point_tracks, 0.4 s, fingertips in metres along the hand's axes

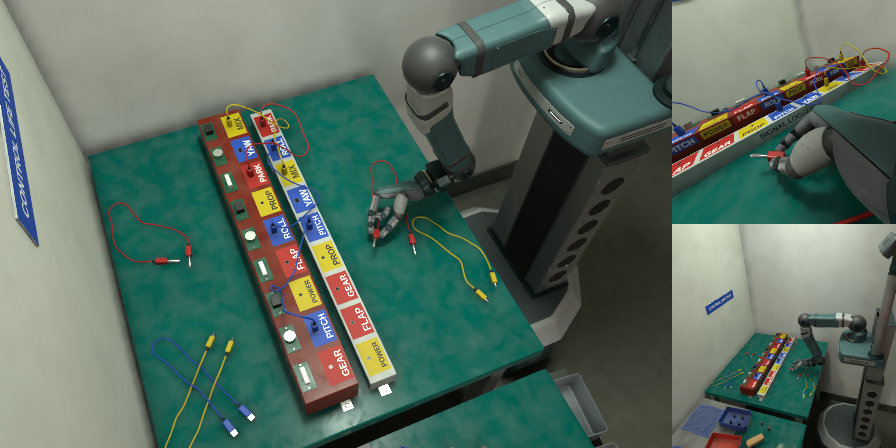R 93 14 1416, -37 93 -3, -91 -35 21, 2, tips 14 34 125, 16 58 126, 7 44 66. Base. Camera 1226, 0 -55 -83
0: (395.8, 179.8, 1.420)
1: (380.9, 231.0, 1.414)
2: (371.9, 227.6, 1.419)
3 thumb: (0.014, 0.034, 0.125)
4 index: (0.016, 0.058, 0.126)
5 middle: (0.007, 0.044, 0.066)
base: (0.000, 0.000, 0.000)

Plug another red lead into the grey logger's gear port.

0: (392.3, 175.8, 1.367)
1: (378.0, 228.9, 1.383)
2: (369.4, 225.9, 1.383)
3 thumb: (0.015, 0.043, 0.123)
4 index: (0.017, 0.049, 0.123)
5 middle: (0.007, 0.044, 0.065)
